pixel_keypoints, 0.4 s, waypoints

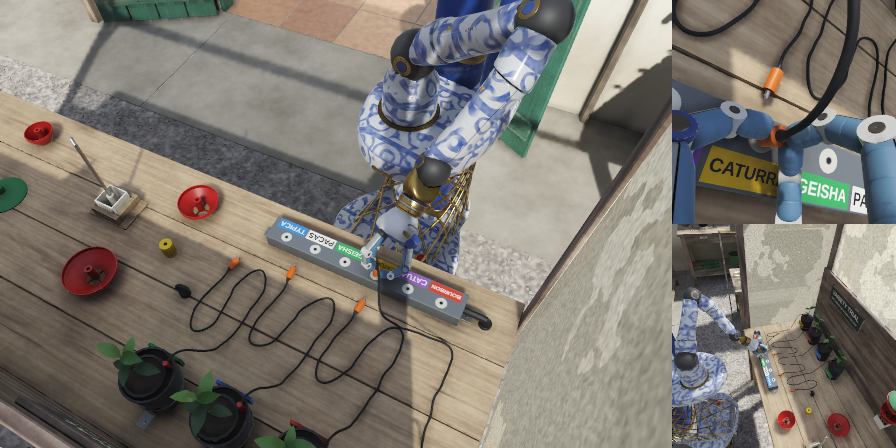R 78 102 1061, -47 85 22, -84 -51 20, 8, tips 0 -17 133, 6 6 130, -5 8 129. Base. Camera 1805, -4 -55 -83

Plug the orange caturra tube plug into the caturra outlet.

R562503510539577512531569510t500519487i481487483m513487486 B500500500
